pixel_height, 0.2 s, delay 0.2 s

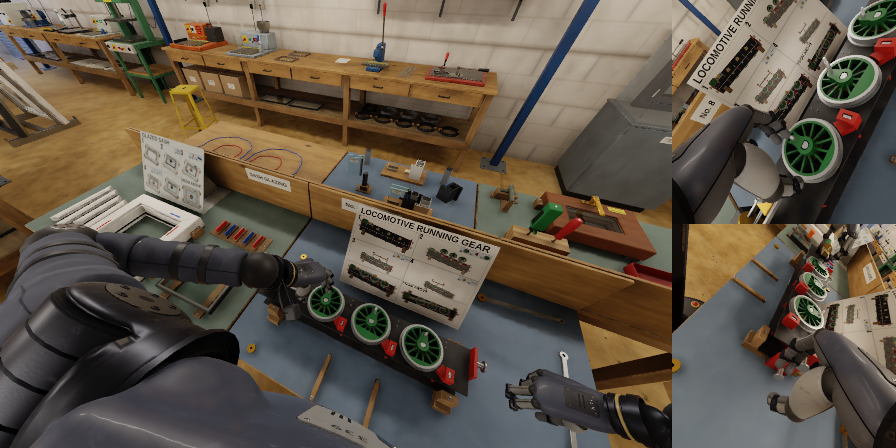R 403 609 27, 0 100 0, -88 0 47, 32, tips 15 23 124, 24 70 126, 7 70 125, -10 41 66, -21 39 60. L -57 584 274, -1 100 0, -83 -1 -55, 52, tips 15 -13 124, 24 -80 125, 7 -80 125, -10 -41 63, -22 -40 58. Base. Camera 770, 0 74 67, 100 0 0

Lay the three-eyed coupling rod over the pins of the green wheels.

R539407148501560500501t500500500i500500500m500500500r500500499l500500500 L304289209499555499499t500501500i500500500m500500500r500500502l501500501 B500500500
